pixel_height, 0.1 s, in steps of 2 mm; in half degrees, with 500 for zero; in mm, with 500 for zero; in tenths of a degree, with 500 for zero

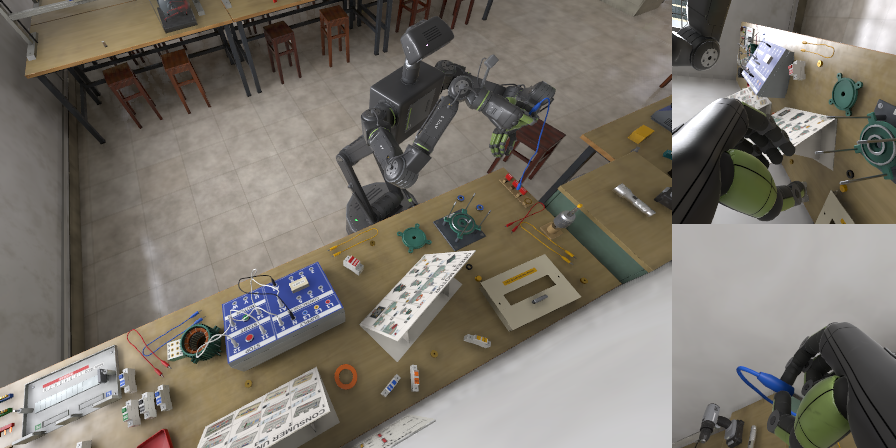R 548 615 722, 96 23 13, 14 0 -99, 0, tips 18 36 106, 19 56 107, 6 45 63, -10 43 56, -22 42 51. L 587 871 813, 6 81 -58, 99 1 11, 26, tips 15 -26 125, 21 -67 125, 4 -67 125, -13 -67 122, -28 -69 109. Base. Camera 2018, -4 86 51, 100 4 0

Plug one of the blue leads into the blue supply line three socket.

R534112702500500500500t502510496i502490495m500500500r500500500l501499501 L501151574500500500501t500501500i500500500m500501500l500501500 B486468491
